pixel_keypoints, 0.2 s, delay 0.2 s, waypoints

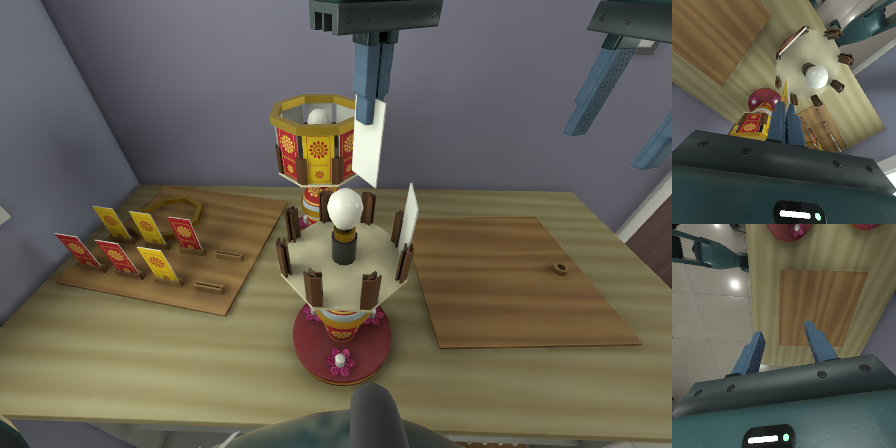R 249 -78 255, 0 75 66, -27 -64 72, 56. L 36 -122 305, 0 75 66, -85 35 -40, 1. Base. Head 6 41. Camera 482, 0 -75 -66

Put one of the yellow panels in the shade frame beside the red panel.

R881115502 L577158529553370522563364521 B500500500 E500500
